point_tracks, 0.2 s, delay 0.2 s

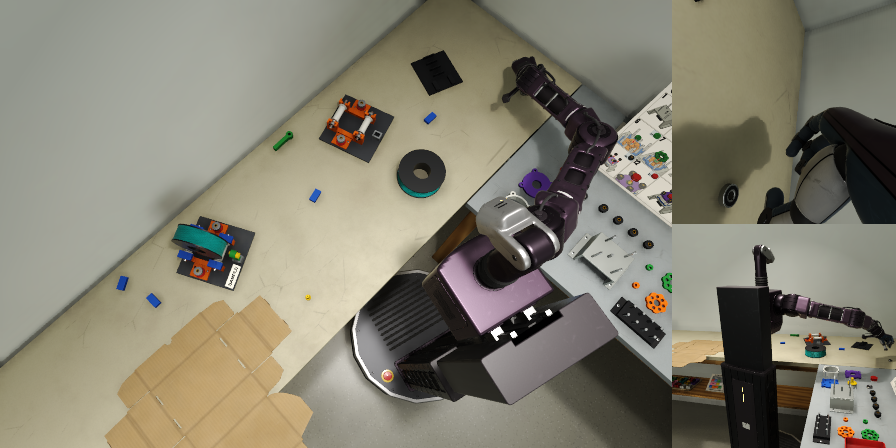R 582 -452 1431, 50 11 86, -26 -92 28, 21, tips 13 16 91, 14 63 92, 6 36 63, -8 34 55, -18 33 50. Base. Camera 1305, -1 -29 -96
0: (516.0, 61.6, 1.328)
1: (524.7, 83.1, 1.425)
2: (519.7, 72.2, 1.437)
3: (0.013, 0.016, 0.091)
4: (0.014, 0.063, 0.092)
5: (0.006, 0.036, 0.063)
6: (-0.008, 0.034, 0.055)
7: (-0.018, 0.033, 0.050)
base: (0.000, 0.000, 0.000)

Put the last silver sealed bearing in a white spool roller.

0: (519.7, 60.8, 1.328)
1: (527.8, 83.1, 1.425)
2: (523.0, 72.2, 1.437)
3: (0.013, 0.017, 0.091)
